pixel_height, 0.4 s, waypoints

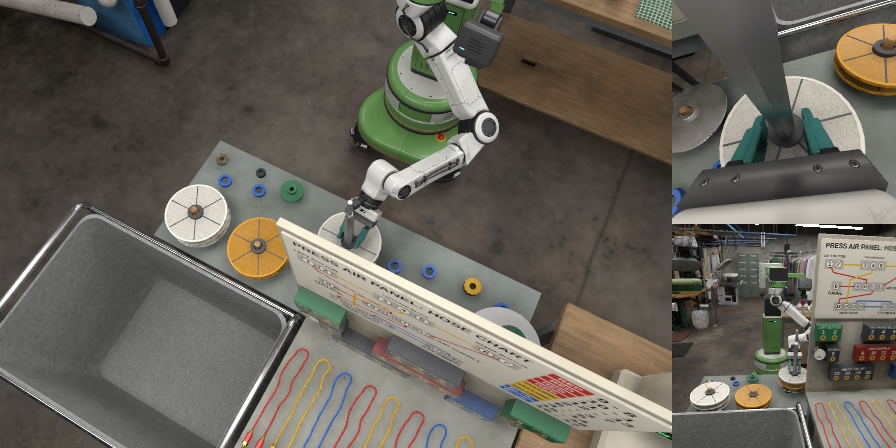R 20 1432 519, -44 61 -66, -83 0 56, 49. Base. Camera 1548, -1 93 37, 100 1 0

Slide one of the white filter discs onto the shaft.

R348239115500499500513 B500500500
